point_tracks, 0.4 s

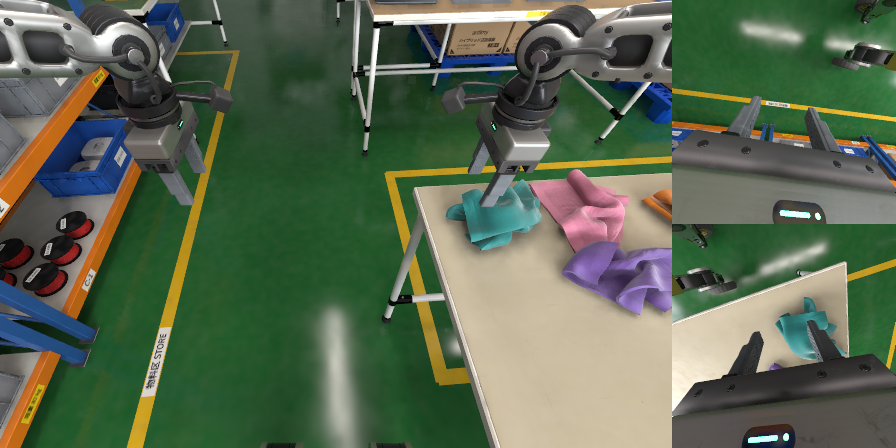R 236 -67 498, 0 61 80, 1 -80 61, 62. L -233 -69 499, 0 60 80, -1 80 -60, 62. Base. Head 0 53. Camera 518, 0 -60 -80
0: (515.7, 116.1, 0.403)
1: (488.8, 200.7, 0.473)
2: (474.5, 164.4, 0.523)
10: (156.7, 114.7, 0.404)
11: (183.0, 199.4, 0.475)
12: (197.8, 163.1, 0.524)
base: (0.000, 0.000, 0.000)
head: (0.001, 0.922)

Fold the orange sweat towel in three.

0: (516.4, 116.6, 0.402)
1: (489.3, 201.1, 0.473)
2: (475.0, 164.8, 0.523)
10: (157.5, 114.8, 0.404)
11: (183.7, 199.3, 0.475)
12: (198.4, 163.1, 0.525)
base: (0.000, 0.000, -0.070)
